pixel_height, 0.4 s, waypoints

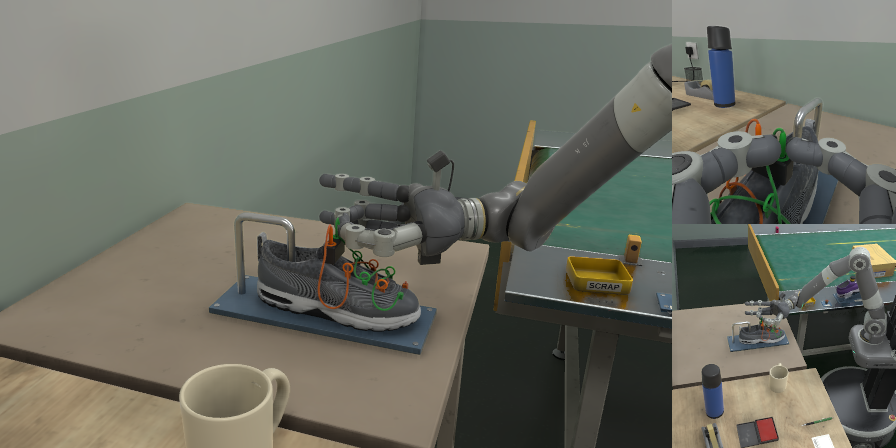R 6 320 784, -98 0 -19, -19 0 98, 4, tips 0 -15 157, 30 116 164, 0 12 159, -30 117 164. Camera 452, 0 37 93, 100 -1 0

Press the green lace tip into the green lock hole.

R343222138500500500510t500496501i500509493m500505501r500508493
